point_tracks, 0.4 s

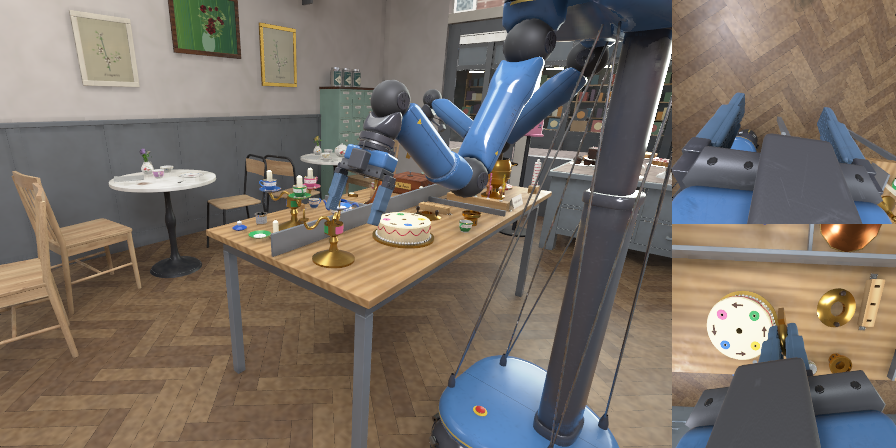R 341 -324 1658, -24 85 47, 50 -30 81, 11. L 33 -25 743, -32 94 8, -76 -31 58, 94. Base. Camera 555, 1 -95 -31
0: (422.4, 122.4, 1.603)
1: (411.7, 149.6, 1.646)
2: (414.0, 148.6, 1.671)
10: (371.7, 151.4, 0.734)
11: (329.9, 202.1, 0.776)
12: (375.5, 218.8, 0.711)
base: (0.000, 0.000, 0.000)

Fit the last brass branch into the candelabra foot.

0: (422.0, 121.9, 1.597)
1: (411.7, 149.1, 1.646)
2: (413.2, 148.4, 1.662)
10: (370.5, 153.2, 0.730)
11: (328.7, 204.1, 0.773)
12: (374.4, 221.1, 0.708)
base: (-0.014, 0.071, 0.131)
